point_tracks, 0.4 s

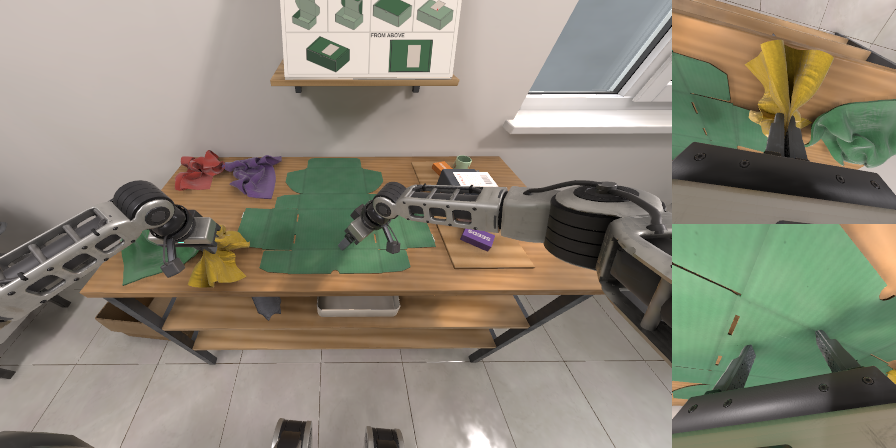R 51 35 666, -30 40 86, -70 52 -49, 85. L -302 58 559, 0 42 91, -100 0 -1, 3. Base. Head 4 47. Camera 528, 0 -68 -73
0: (371.5, 217.5, 0.562)
1: (364.7, 225.6, 0.692)
2: (340.3, 245.9, 0.641)
10: (178.3, 226.9, 0.451)
11: (203.7, 247.5, 0.559)
12: (213.3, 247.5, 0.560)
base: (0.000, 0.000, 0.000)
head: (0.069, 0.820)

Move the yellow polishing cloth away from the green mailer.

0: (370.9, 219.8, 0.569)
1: (364.5, 227.6, 0.698)
2: (340.2, 247.8, 0.647)
10: (148.3, 194.1, 0.398)
11: (183.3, 224.0, 0.507)
12: (192.6, 224.0, 0.507)
head: (0.070, 0.818)
